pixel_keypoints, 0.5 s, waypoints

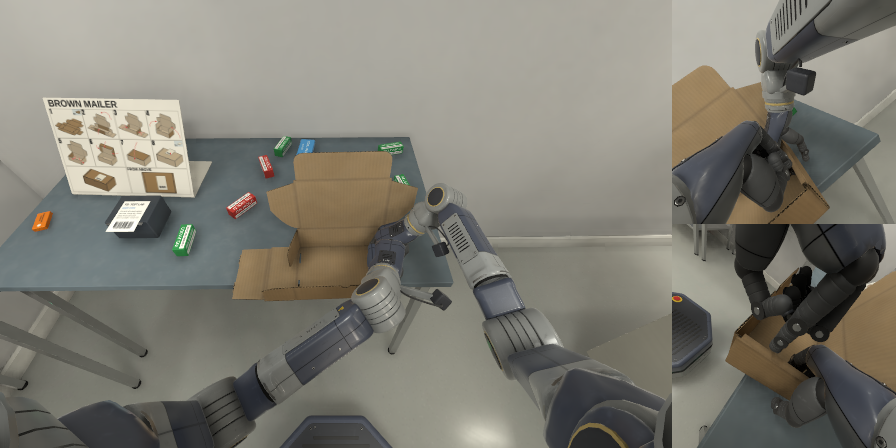R 144 101 783, 8 64 76, -100 6 5, 24, tips 15 28 124, 20 67 125, 4 67 126, -13 68 121, -28 68 109. L 136 100 684, 16 37 92, -18 92 -34, 0, tips 21 -44 80, 17 -50 125, 6 -44 75, -10 -40 66, -22 -39 59. Base. Head 0 50. Camera 688, 0 -64 -77

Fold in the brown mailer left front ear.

R554513499562553499542554500t500497501i500501500m500501500r500501501l500503500 L558537481556565484557553484t500500500i500502500m500500500r500500500l500501501 B500500500 E499499
